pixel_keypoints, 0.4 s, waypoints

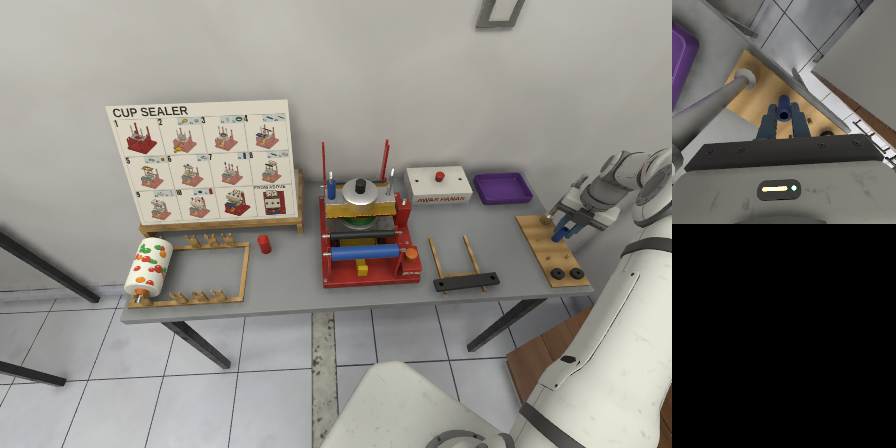R 620 19 838, 0 59 81, 75 54 -39, 19. Base. Head 36 53. Camera 736, 0 -60 -80

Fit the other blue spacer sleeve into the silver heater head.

R768450444729492449740501455 B500500500
